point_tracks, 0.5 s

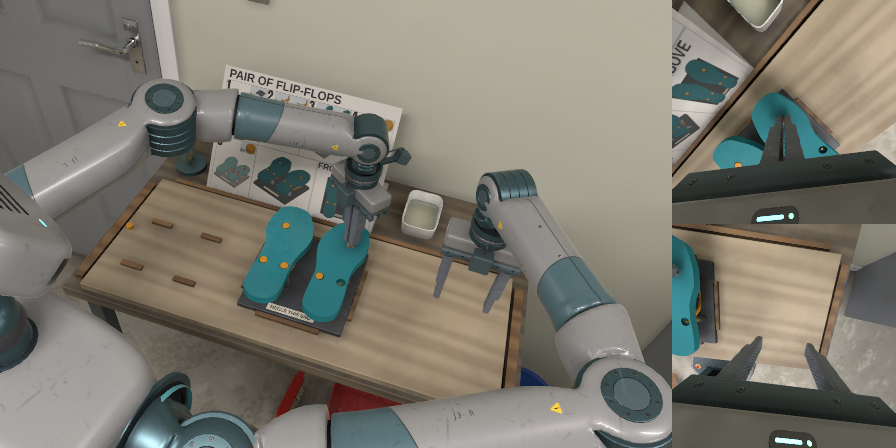R 230 132 1016, -8 68 73, 95 28 -16, 80. L 34 28 1161, -9 68 73, 57 63 -52, 4. Base. Camera 978, 9 -68 -73
0: (479.8, 253.5, 0.929)
1: (435.2, 287.6, 1.024)
2: (489.0, 304.2, 1.008)
10: (358.0, 195.3, 1.074)
11: (354.7, 240.4, 1.155)
12: (347.9, 233.0, 1.168)
base: (0.000, 0.000, 0.000)

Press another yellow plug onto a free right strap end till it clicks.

0: (479.9, 253.5, 0.929)
1: (435.2, 287.6, 1.024)
2: (489.1, 304.2, 1.008)
10: (357.5, 200.2, 1.083)
11: (354.8, 245.0, 1.163)
12: (347.2, 236.6, 1.177)
